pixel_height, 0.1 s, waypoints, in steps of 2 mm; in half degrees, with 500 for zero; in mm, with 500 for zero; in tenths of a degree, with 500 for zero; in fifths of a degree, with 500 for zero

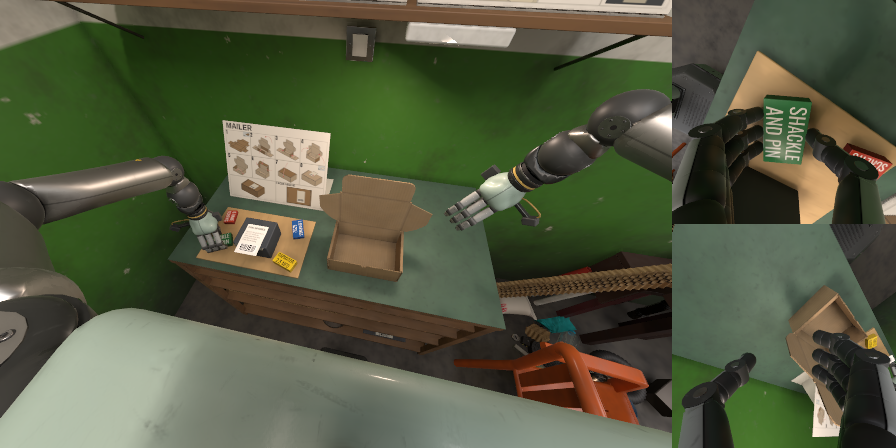R 343 471 371, -29 94 16, -80 -15 -59, 65, tips 0 -42 145, 23 41 147, 0 41 147, -23 41 147. L -429 697 425, 0 100 -4, -29 4 96, 47, tips 0 34 145, 23 -31 147, 0 -31 147, -23 -31 147. Base. Head 11 54. Camera 1530, 0 81 58, 100 0 0

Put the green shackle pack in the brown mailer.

R463212530500501500501t500500500i500500500m500500500r500501500 L217239417500500500484t500489497i500503499m500503499r500503499 B500500500 E497500
